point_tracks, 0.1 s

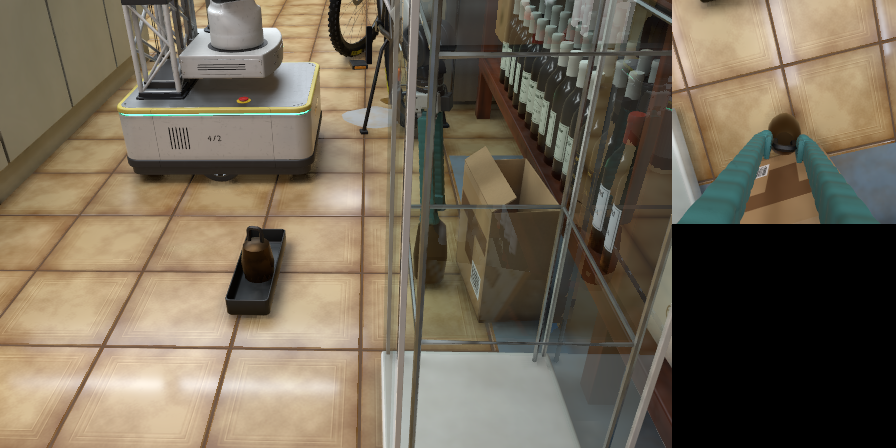R 243 -40 1568, 10 87 49, 38 -49 78, 45. Camera 1009, -2 -85 -52
0: (430.8, 163.5, 1.509)
1: (428.5, 213.4, 1.543)
2: (435.4, 201.2, 1.594)

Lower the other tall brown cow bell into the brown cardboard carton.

0: (431.4, 146.6, 1.488)
1: (430.2, 196.8, 1.524)
2: (435.8, 186.7, 1.568)
